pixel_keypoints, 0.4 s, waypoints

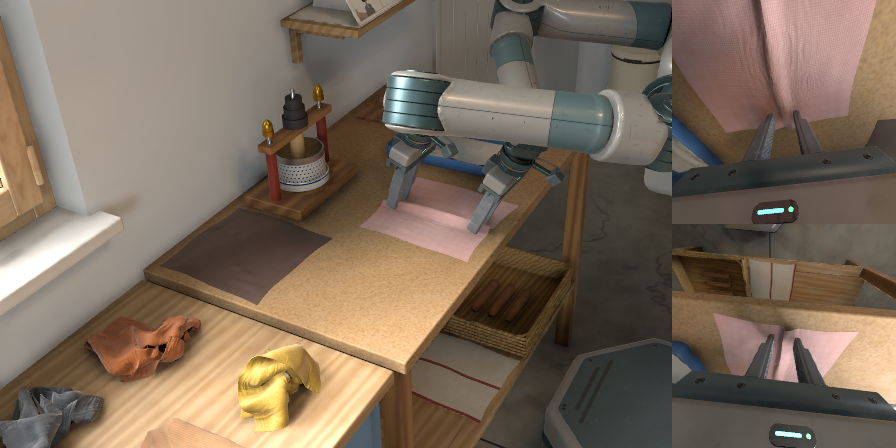R 302 -5 1770, -26 66 71, -59 47 -66, 35. L 139 -59 1877, -18 71 68, -58 48 -66, 35. Base. Camera 990, -7 -84 -54

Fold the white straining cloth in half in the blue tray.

R664437501646488500636504502 L573400501555469502566454499 B500500500
